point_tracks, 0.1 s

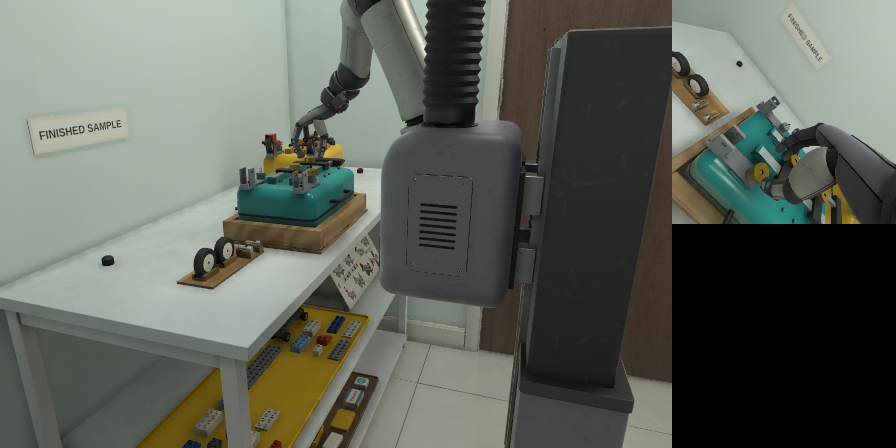R -57 -159 1111, 0 95 31, -94 -11 33, 34, tips 12 16 104, 20 63 105, 5 63 106, -8 34 55. Base. Camera 1153, -1 -95 -31
0: (308.6, 98.0, 1.073)
1: (320.6, 153.3, 1.102)
2: (298.8, 151.9, 1.120)
3: (0.012, 0.016, 0.104)
4: (0.020, 0.063, 0.105)
5: (0.005, 0.063, 0.106)
6: (-0.008, 0.034, 0.055)
base: (0.000, 0.000, 0.000)

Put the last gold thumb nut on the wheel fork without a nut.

0: (307.7, 81.3, 1.061)
1: (319.9, 137.6, 1.090)
2: (297.8, 136.5, 1.107)
